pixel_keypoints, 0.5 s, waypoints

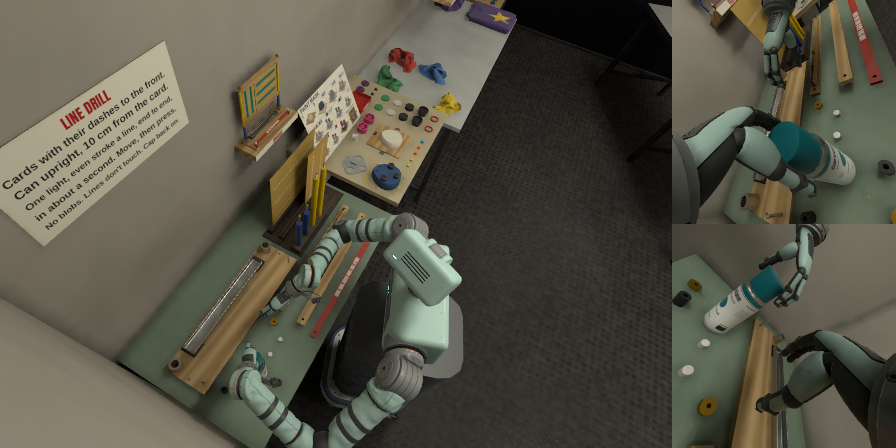R -223 307 1336, -40 49 77, -72 35 -60, 65, tips 13 0 104, 17 78 105, 3 78 106. L -270 450 1220, -9 54 84, 20 83 -51, 81, tips 13 8 104, 18 -86 105, 4 -87 106. Base. Camera 1481, 10 -54 -84

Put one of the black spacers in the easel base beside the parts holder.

R448651491450655490438671507t501520499i500483500m500488499 L411685462417723464413675466t500499500i500500500m500500500 B500500500
